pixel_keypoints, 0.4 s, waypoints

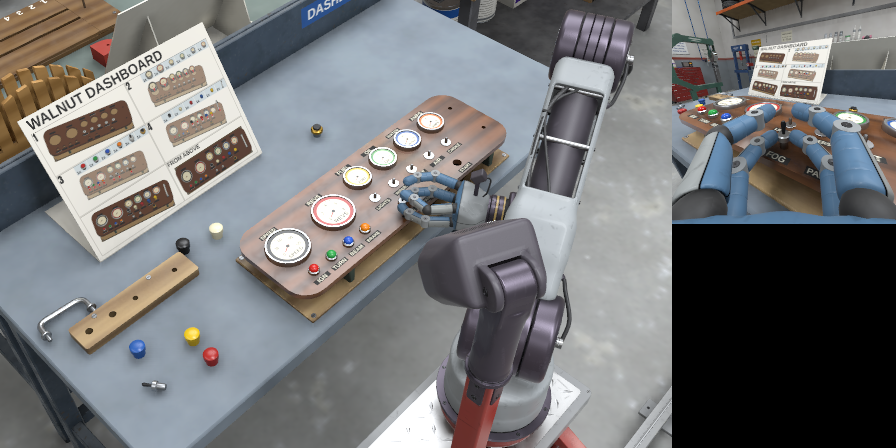R 137 -54 1505, -97 -18 16, 24 -72 65, 17, tips 18 -16 147, 18 16 147, -18 13 149, -18 -15 149. Base. Camera 1184, 0 -67 -74

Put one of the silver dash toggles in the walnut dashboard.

R634476503569471502573448504t500500500i500500500m500489496r500511496 B500500500
